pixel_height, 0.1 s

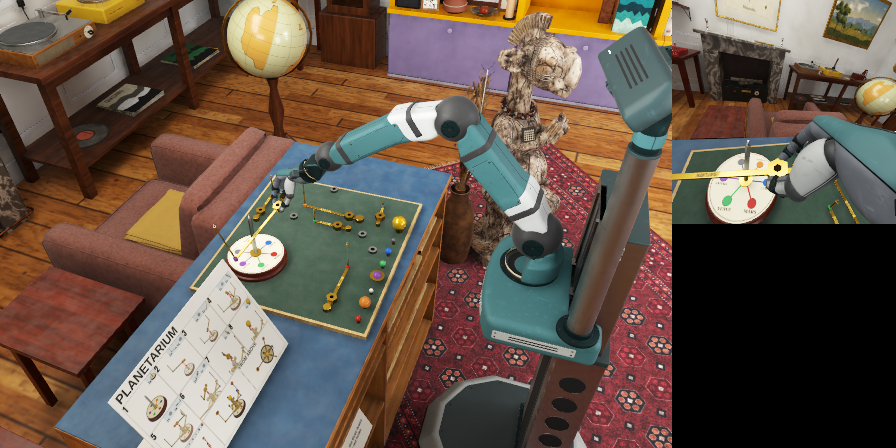R -203 1016 1253, -39 89 -26, -55 0 83, 13, tips 14 27 124, 15 64 126, 7 45 63. Base. Camera 1241, -3 66 75, 100 4 0

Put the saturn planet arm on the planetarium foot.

R264200239499498500487t503520495i503480493m500500500 B500500500
